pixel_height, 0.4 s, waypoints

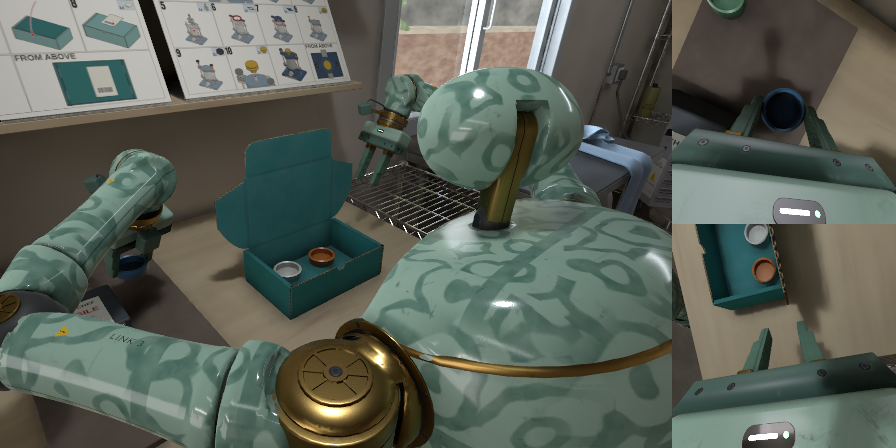R 90 365 921, -36 88 -32, -67 0 75, 36. L -352 437 642, -37 90 24, 55 0 83, 57. Base. Camera 521, 2 47 88, 100 -5 0

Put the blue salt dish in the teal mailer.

R367176156500500500499 L203260111499508499490 B500500500
